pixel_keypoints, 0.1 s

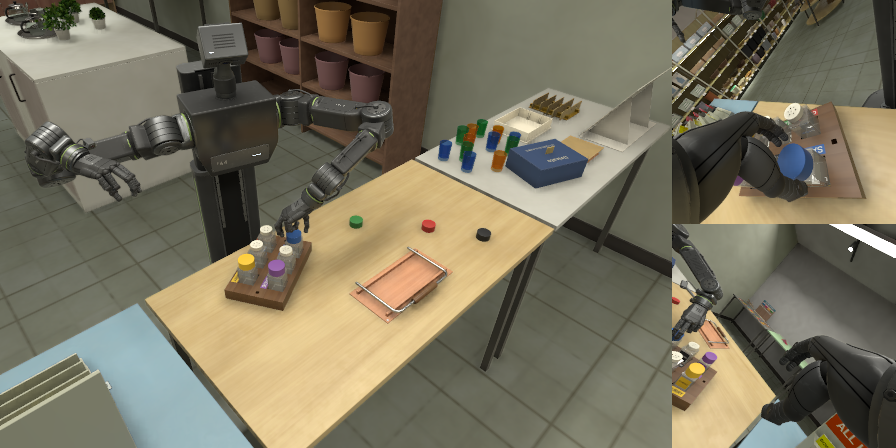R -483 -70 1078, 45 80 40, 82 -19 -54, 55, tips 12 6 104, 20 73 105, 5 73 105, -8 34 55, -18 33 50. L -123 20 1361, -2 79 61, 98 -11 17, 57, tips 13 -5 104, 20 -74 105, 5 -74 105, -8 -34 55, -18 -33 50. Base. Camera 970, 2 -79 -61

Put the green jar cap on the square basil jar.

R257386500283458498300448502t500500500i500500500m500501500r500500499l500500500 L462444500477493502449499498t499501500i500499500m500499500r500500500l500500500 B500500500
